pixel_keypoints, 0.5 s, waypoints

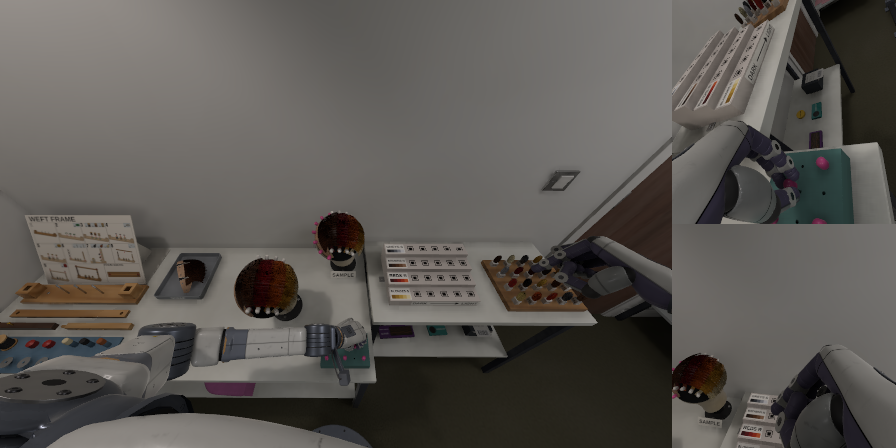R 366 81 400, -57 32 76, 18 -85 50, 0, tips 21 44 81, 18 48 125, 6 44 75, -10 40 66, -22 39 59. L 60 398 732, 5 70 71, -86 39 -32, 3, tips 15 -38 125, 24 -56 126, 6 -57 126, -10 -41 58, -21 -41 53. Base. Head 13 44. Camera 858, 0 -72 -70

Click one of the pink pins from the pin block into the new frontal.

R811544500704574499701558500t500500500i500500500m500500500r500500500l500500500 L494667418501688431505684425t501489496i499505498m499505498r500500499l500499499 B500500500
